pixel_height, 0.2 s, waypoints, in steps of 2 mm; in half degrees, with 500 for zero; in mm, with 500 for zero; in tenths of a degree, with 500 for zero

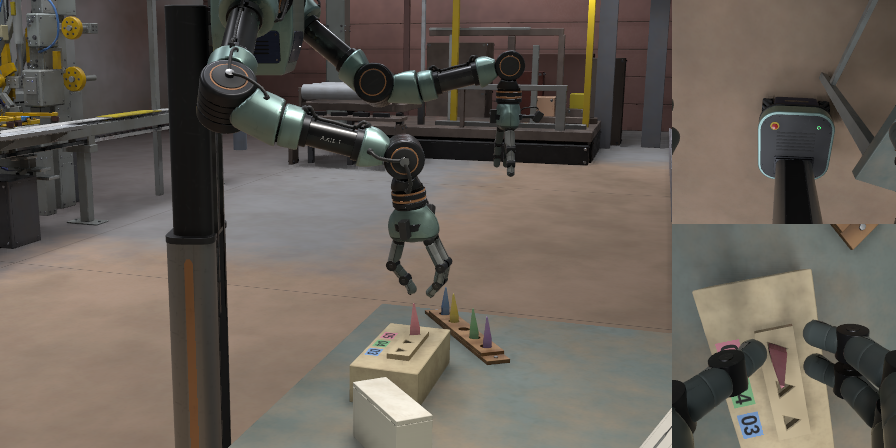R 150 422 1487, 15 99 6, 88 -11 -46, 22, tips 0 -19 145, 12 20 146, -12 20 146. L 403 290 2065, 0 100 0, -4 0 -100, 126, tips 0 75 145, 12 -74 147, -12 -74 147. Base. Camera 1395, 0 20 98, 100 0 0

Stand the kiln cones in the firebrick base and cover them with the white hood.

R436287480500516500501t500499501i500500500m500500500 L505165552500500500500 B500500501
